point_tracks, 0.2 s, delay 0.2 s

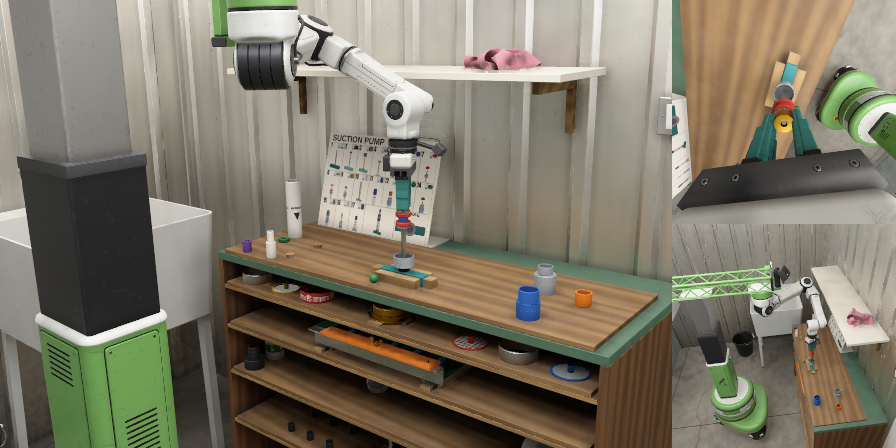R 159 -49 1714, 3 96 26, -23 26 -94, 25. Base. Camera 607, -3 -97 -26
0: (402.3, 151.9, 1.682)
1: (403.9, 200.0, 1.735)
2: (401.2, 204.5, 1.692)
base: (0.000, 0.000, 0.000)

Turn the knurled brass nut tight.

0: (402.3, 151.7, 1.682)
1: (404.3, 199.0, 1.742)
2: (400.8, 205.0, 1.685)
